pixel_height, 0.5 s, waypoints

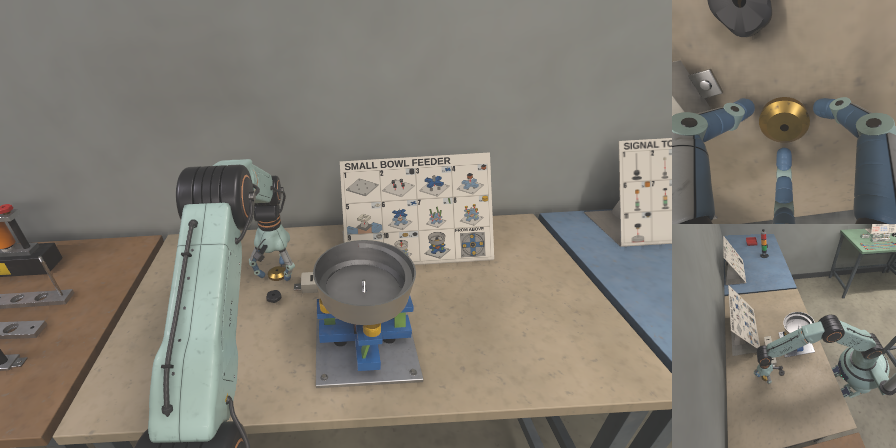R -199 701 860, 0 100 1, -73 -1 68, 67, tips 0 -42 146, 36 21 147, -36 21 147. Base. Camera 718, -3 54 84, 100 5 0

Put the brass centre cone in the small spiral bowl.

R276270014500499500490t500505500i496498500m504497500
